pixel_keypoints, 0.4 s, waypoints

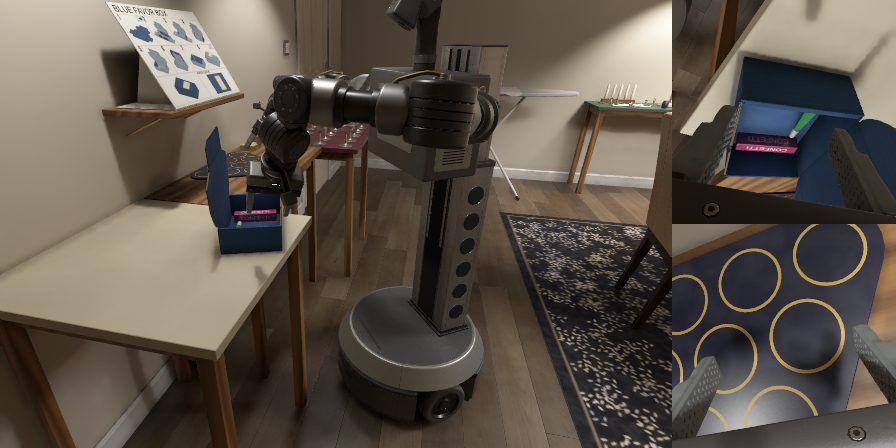R -350 -340 1657, -59 69 41, 28 -31 91, 101. L -152 -34 873, -27 60 75, -95 -8 -29, 70. Base. Camera 1242, 1 -90 -43

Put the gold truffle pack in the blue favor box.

R428335580411372584424366577 L440420499 B500500500
